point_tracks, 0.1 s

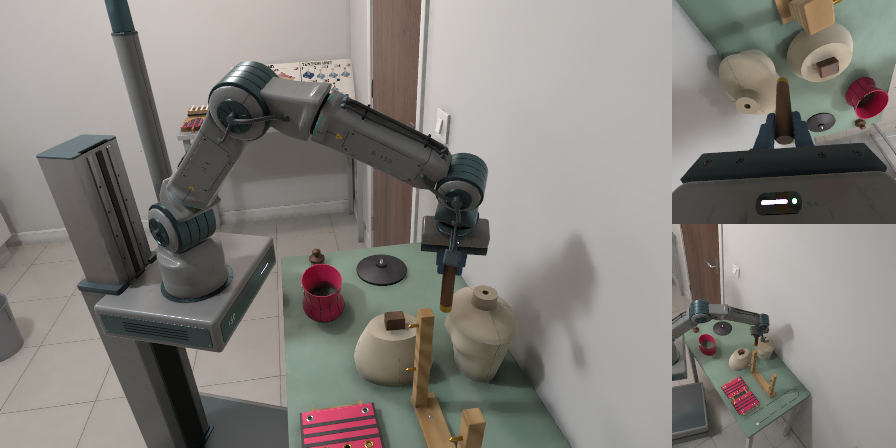R 217 82 831, 11 65 75, -98 -6 20, 23. Base. Camera 1569, -5 -87 -50
0: (454.5, 225.3, 0.741)
1: (460.5, 267.1, 0.827)
2: (437.2, 265.3, 0.835)
base: (0.000, 0.000, 0.000)

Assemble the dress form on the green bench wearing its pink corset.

0: (436.1, 217.8, 0.785)
1: (436.7, 256.6, 0.876)
2: (420.2, 257.1, 0.877)
